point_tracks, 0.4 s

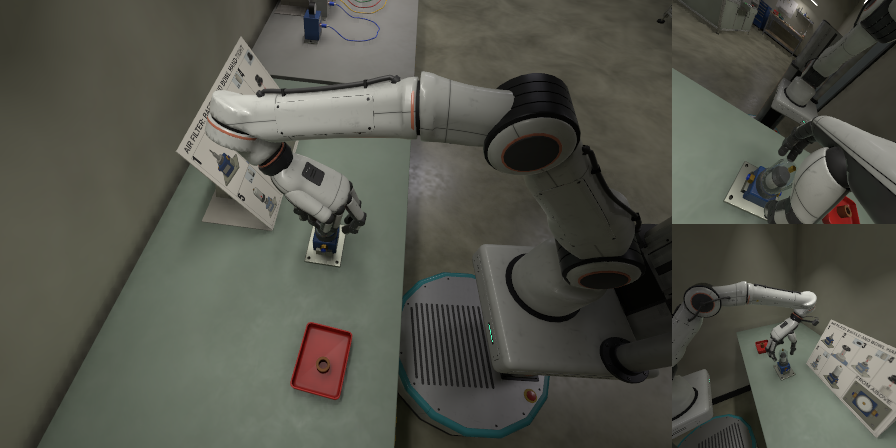R -23 -13 716, -1 53 85, 97 22 -13, 79, tips 19 17 177, 34 117 178, 9 118 178, -14 59 86, -31 56 78. Base. Camera 722, 1 -53 -85
0: (323.4, 182.9, 0.615)
1: (303.5, 212.4, 0.723)
2: (346.0, 222.0, 0.710)
3: (0.019, 0.017, 0.177)
4: (0.034, 0.117, 0.178)
5: (0.009, 0.118, 0.178)
6: (-0.014, 0.059, 0.086)
7: (-0.031, 0.056, 0.078)
base: (0.000, 0.000, 0.000)

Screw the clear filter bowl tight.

0: (323.0, 169.8, 0.582)
1: (298.9, 210.5, 0.679)
2: (349.9, 204.5, 0.688)
3: (0.021, 0.010, 0.176)
4: (0.034, 0.121, 0.178)
5: (0.009, 0.122, 0.178)
6: (-0.014, 0.058, 0.093)
7: (-0.030, 0.056, 0.084)
